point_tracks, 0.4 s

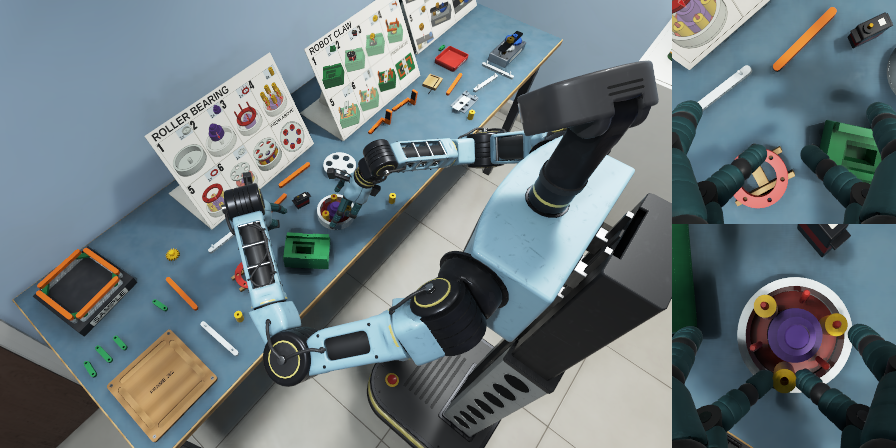R 17 -48 1191, -39 47 79, 11 -83 54, 103, tips 19 -66 131, 19 54 133, -19 15 130, -19 -15 129. L -192 -7 1076, -6 16 99, 99 -12 8, 112, tips 19 66 131, 19 -66 131, -19 -21 131, -19 21 131. Base. Camera 1030, 0 -54 -84
0: (360.5, 181.1, 1.096)
1: (338.8, 224.1, 1.158)
2: (343.6, 187.2, 1.225)
3: (0.019, -0.066, 0.131)
4: (0.019, 0.054, 0.133)
5: (-0.019, 0.015, 0.130)
6: (-0.019, -0.015, 0.129)
10: (250.3, 211.3, 0.958)
11: (283.3, 217.0, 1.081)
12: (229.3, 223.5, 1.070)
13: (0.019, 0.066, 0.131)
14: (0.019, -0.066, 0.131)
15: (-0.019, -0.021, 0.131)
16: (-0.019, 0.021, 0.131)
base: (0.000, 0.000, 0.000)

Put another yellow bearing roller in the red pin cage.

0: (360.1, 183.8, 1.105)
1: (338.6, 226.2, 1.167)
2: (343.3, 189.5, 1.234)
4: (0.019, 0.054, 0.132)
5: (-0.019, 0.002, 0.124)
6: (-0.019, -0.001, 0.123)
14: (0.019, -0.065, 0.131)
15: (-0.019, -0.022, 0.131)
